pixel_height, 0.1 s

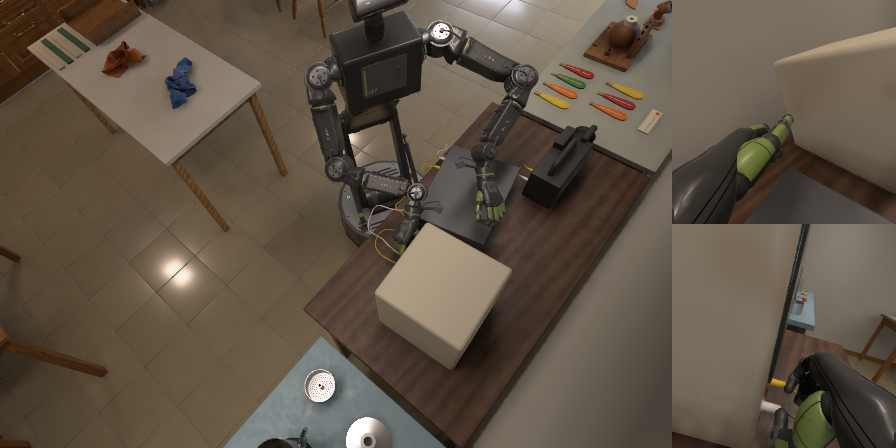R 76 1433 646, 17 88 -45, -70 -21 -68, 10, tips 18 29 106, 17 65 107, 7 43 74, -10 40 65, -22 40 58. L 299 1343 727, -29 88 -38, -40 25 88, 0, tips 64 -96 80, 23 -80 104, 5 -84 111, -13 -78 106, -32 -68 91. Base. Camera 1501, -12 87 48, 99 14 0

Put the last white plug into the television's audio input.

R408249090503499492501t499500500i500500500m500500500r500500501l500500501 L476217158t500500500i500500500m500500500r500500500l500500500 B500500500
